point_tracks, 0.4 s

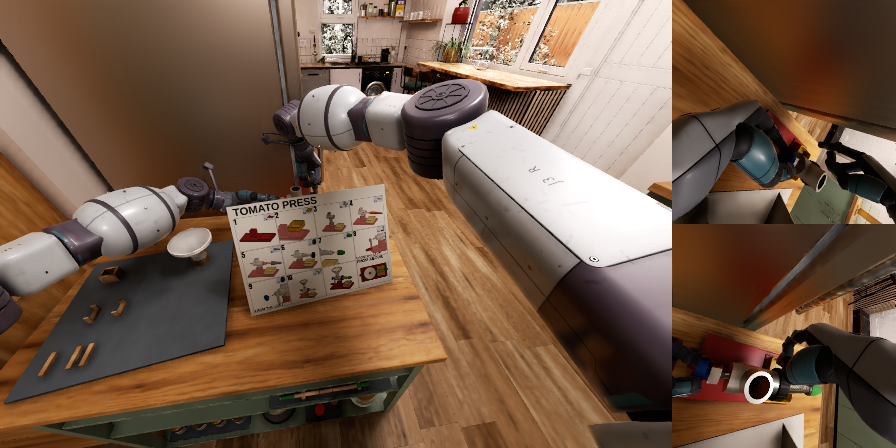R -86 -114 810, 12 97 22, 30 -25 92, 0, tips 44 96 117, 41 136 150, 8 50 80. L -222 -79 806, 100 -3 7, 6 -29 -95, 12, tips 22 -35 153, 23 -80 154, 9 -56 79. Base. Head -10 41. Camera 593, 0 -76 -65
0: (306.3, 157.3, 0.783)
1: (310.2, 191.9, 0.801)
2: (312.4, 191.3, 0.819)
3: (0.044, 0.096, 0.117)
4: (0.041, 0.136, 0.150)
5: (0.008, 0.050, 0.080)
10: (238.9, 201.7, 0.798)
11: (272.2, 199.1, 0.790)
12: (274.1, 202.6, 0.821)
13: (0.022, -0.035, 0.153)
14: (0.023, -0.080, 0.154)
15: (0.009, -0.056, 0.079)
base: (0.000, 0.000, 0.000)
head: (-0.167, 0.714)

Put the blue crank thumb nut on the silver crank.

0: (306.3, 157.4, 0.783)
1: (310.2, 192.0, 0.800)
2: (312.4, 191.3, 0.819)
5: (0.007, 0.050, 0.080)
10: (239.4, 201.9, 0.798)
11: (273.0, 200.1, 0.796)
12: (274.2, 201.5, 0.816)
13: (0.023, -0.050, 0.149)
14: (0.025, -0.065, 0.150)
15: (0.009, -0.056, 0.078)
